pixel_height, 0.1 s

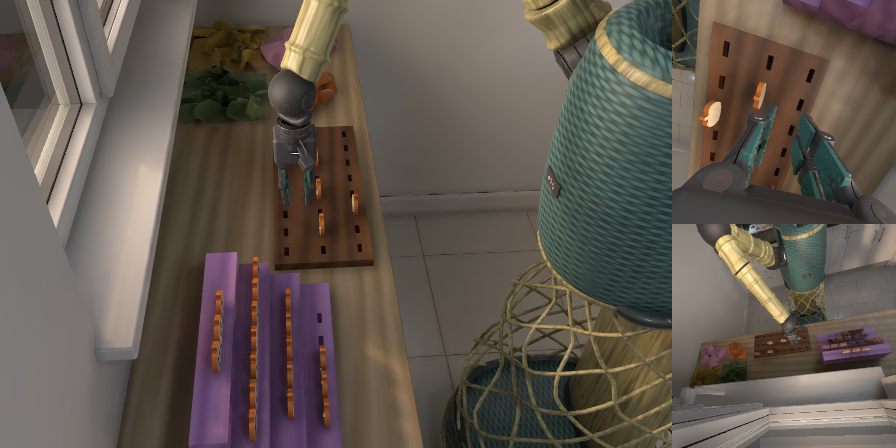R -71 910 1049, 0 100 -1, -100 0 -7, 30. Camera 1026, 1 69 72, 100 -1 0

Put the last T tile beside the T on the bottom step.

R292173117501500500500
